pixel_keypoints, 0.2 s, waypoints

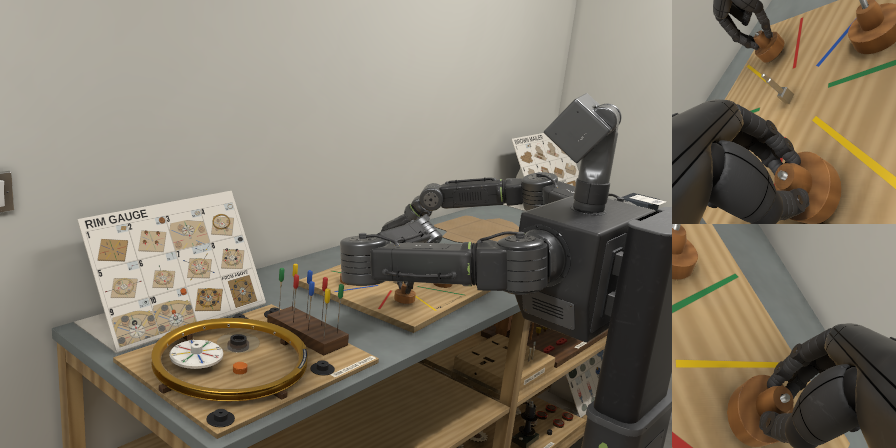R 158 79 2119, -9 95 30, -96 -16 21, 16, tips 12 25 104, 21 53 105, 5 54 105, -8 36 47, -18 35 43. L 179 161 1876, -7 95 32, 27 33 -91, 16, tips 12 -24 104, 20 -53 105, 5 -53 105, -9 -36 47, -18 -35 42. Base. Camera 787, 7 -95 -31

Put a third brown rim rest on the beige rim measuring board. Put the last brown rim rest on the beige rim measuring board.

R558484501557544502549542500t502515495i498491497m501494498r500500500l500500500 L573531501570599505567594498t501485495i499507498m500508497r500500500l500500500 B500500500
